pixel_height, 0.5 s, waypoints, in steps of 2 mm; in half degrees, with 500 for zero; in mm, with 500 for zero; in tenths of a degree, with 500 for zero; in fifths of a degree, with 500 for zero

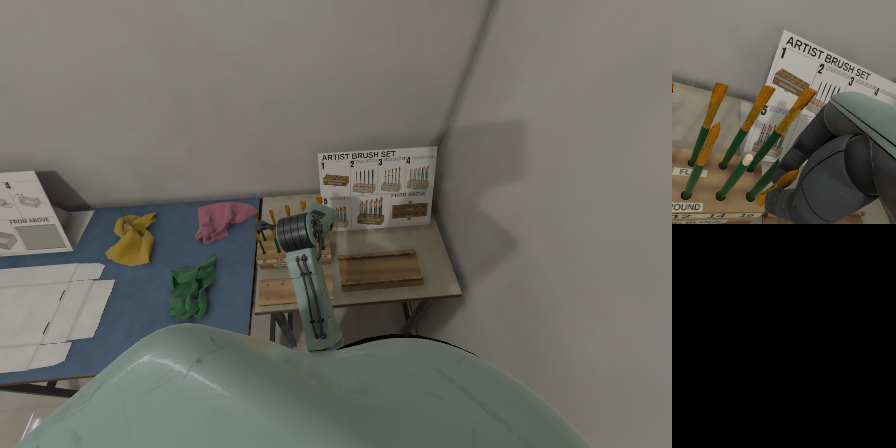R -66 690 454, -7 99 8, 37 -5 93, 0, tips 19 42 148, 22 67 151, 8 54 79, -14 50 70. Base. Head 40 54. Camera 1677, 0 81 58, 100 0 0

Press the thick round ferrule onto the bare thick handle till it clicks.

R303214513501521499500t501505499i501495498m500500500r500500500 B500500500 E499500
